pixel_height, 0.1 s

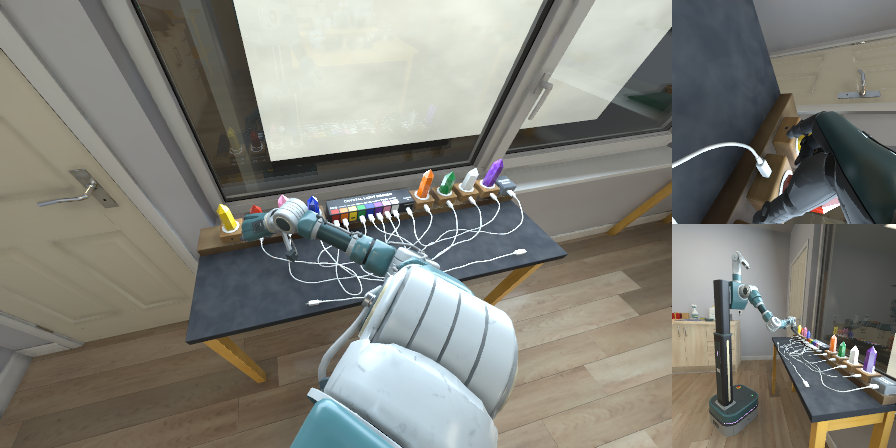R -249 609 500, -19 79 59, -96 -1 -29, 68, tips 17 -9 124, 15 103 125, 7 44 74, -10 40 66, -21 39 59. Base. Head -58 48. Camera 693, 0 75 67, 100 0 0

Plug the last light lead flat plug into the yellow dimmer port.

R259233085500500500503t499497499i500503500m500500500r500500499l500500500 B500500500
